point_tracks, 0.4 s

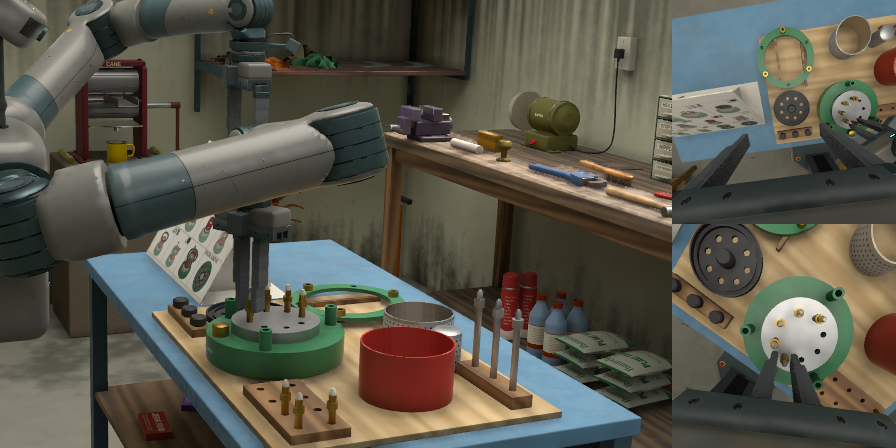R -143 130 1808, -4 98 22, 81 16 -57, 23. L -167 -135 2020, -4 97 22, 40 22 -89, 128. Base. Camera 646, 4 -97 -22
0: (250.5, 231.1, 1.782)
1: (239.2, 299.0, 1.820)
2: (258.7, 304.2, 1.795)
10: (246.4, 85.1, 1.994)
11: (258.6, 156.5, 1.954)
12: (232.3, 144.0, 2.086)
base: (0.000, 0.000, 0.000)

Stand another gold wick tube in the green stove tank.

0: (253.5, 194.1, 1.749)
1: (241.9, 264.0, 1.787)
2: (261.9, 268.8, 1.763)
10: (246.3, 85.1, 1.994)
11: (258.5, 156.5, 1.955)
12: (232.2, 143.9, 2.086)
